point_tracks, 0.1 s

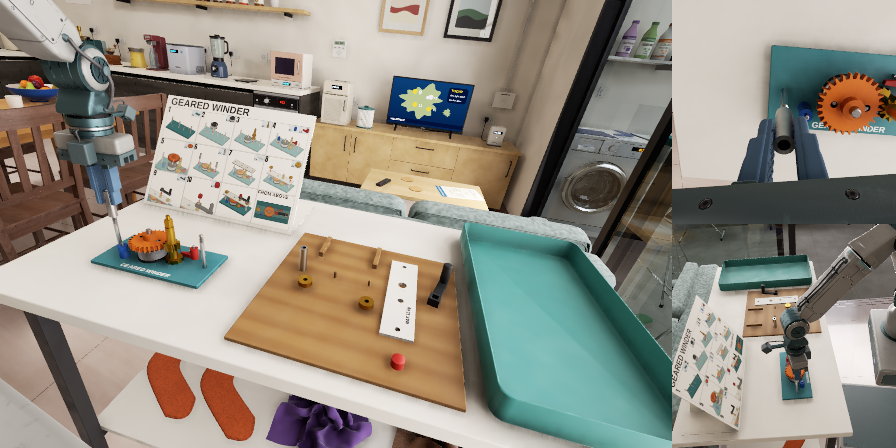R -432 -51 622, -10 88 46, 99 11 -1, 15. Camera 406, 10 -88 -46
0: (92.4, 132.4, 0.567)
1: (98.8, 195.1, 0.622)
2: (116.9, 197.2, 0.622)

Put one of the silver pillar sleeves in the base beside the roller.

0: (93.3, 135.1, 0.570)
1: (101.5, 197.5, 0.625)
2: (115.7, 199.1, 0.624)
